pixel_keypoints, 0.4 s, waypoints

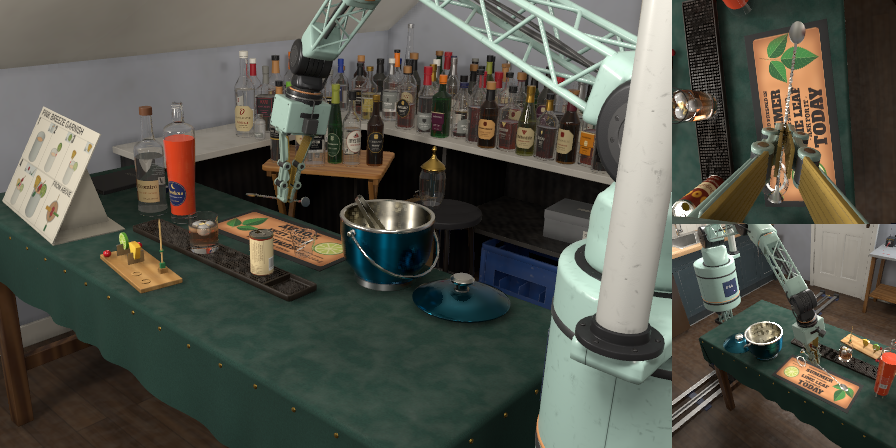R -125 -79 1886, -20 93 32, 82 -3 57, 3. Base. Camera 1470, 1 -94 -35

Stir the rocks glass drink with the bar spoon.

R446358477431428465437430462 B500500500
